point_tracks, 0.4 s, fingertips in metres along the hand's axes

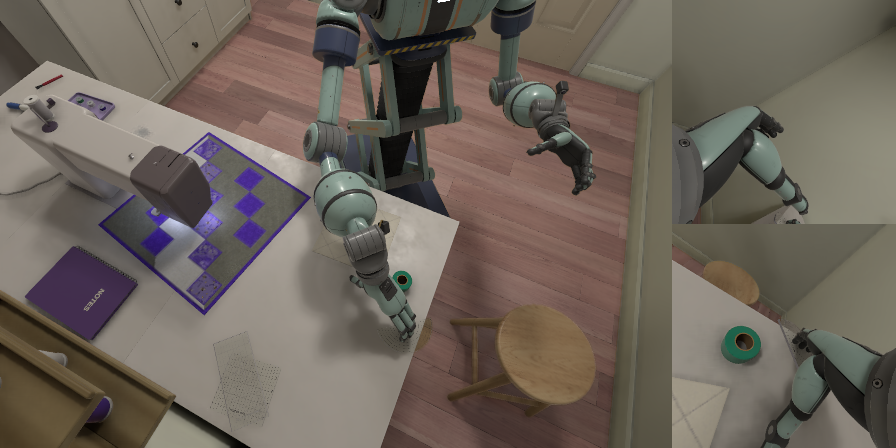R 98 188 782, -21 48 85, 73 65 -19, 96, tips 15 -37 106, 21 130 107, 3 130 108, -12 130 105. L 469 -122 717, -70 56 -44, -71 -61 34, 96, tips 15 12 123, 21 -106 124, 4 -106 125, -13 -107 122. Camera 794, 0 -46 -89
0: (396.5, 287.9, 0.680)
1: (358.9, 287.2, 0.793)
2: (396.9, 322.3, 0.771)
3 thumb: (0.015, -0.037, 0.106)
4 index: (0.021, 0.130, 0.107)
5 middle: (0.003, 0.130, 0.108)
6 ring: (-0.012, 0.130, 0.105)
10: (578.3, 139.9, 0.770)
11: (531.9, 150.6, 0.737)
12: (583.2, 181.2, 0.697)
13 thumb: (0.015, 0.012, 0.123)
14 index: (0.021, -0.106, 0.124)
15 middle: (0.004, -0.106, 0.125)
16 ring: (-0.013, -0.107, 0.122)

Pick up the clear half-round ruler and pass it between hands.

0: (398.2, 286.3, 0.687)
1: (358.3, 286.9, 0.796)
2: (396.6, 321.0, 0.778)
3 thumb: (0.014, -0.036, 0.106)
5 middle: (0.005, 0.129, 0.110)
6 ring: (-0.012, 0.131, 0.104)
10: (578.3, 140.2, 0.770)
11: (531.9, 150.9, 0.737)
12: (583.2, 181.4, 0.697)
